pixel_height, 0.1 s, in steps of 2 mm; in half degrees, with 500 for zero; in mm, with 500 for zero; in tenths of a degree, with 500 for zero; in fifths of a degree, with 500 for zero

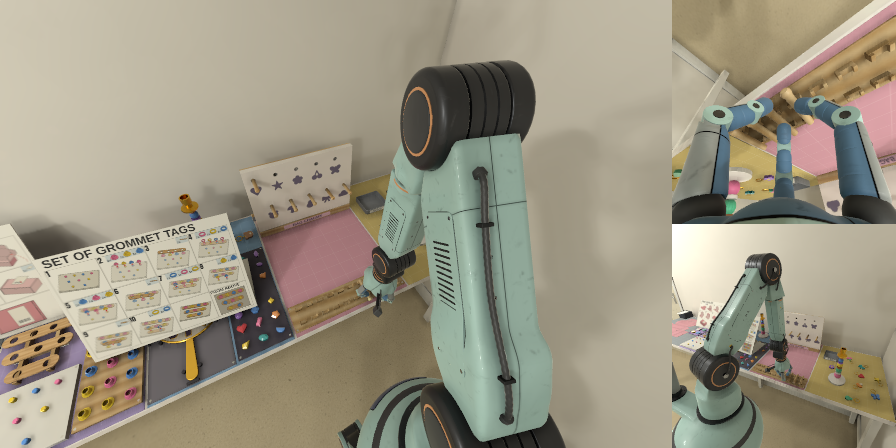R 115 710 380, -5 98 19, -75 -16 64, 28, tips 0 -23 146, 19 11 146, -19 11 146. Base. Head -25 47. Camera 1562, 0 73 68, 100 0 0

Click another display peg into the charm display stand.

R372295421501507505499t500499500i500500500m499499500 B500500500
